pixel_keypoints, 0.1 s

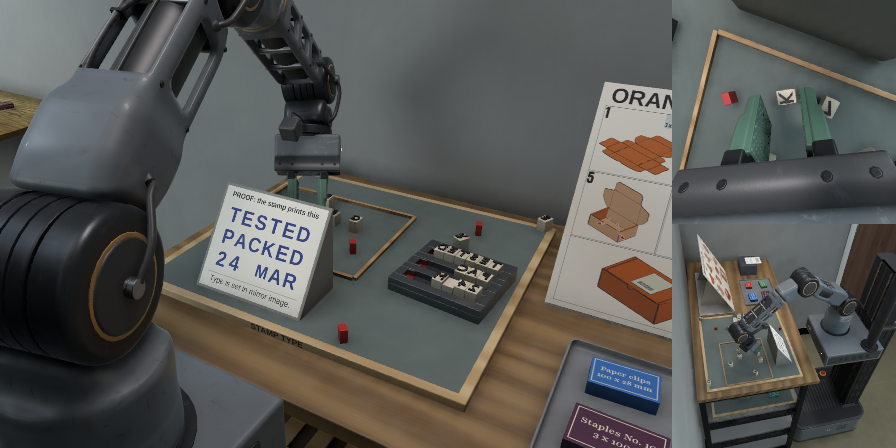R -42 -24 872, -1 100 -7, -100 -1 1, 29. Base. Camera 469, 0 -88 -47

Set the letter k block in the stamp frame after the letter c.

R471363499487483499454483499 B500500500
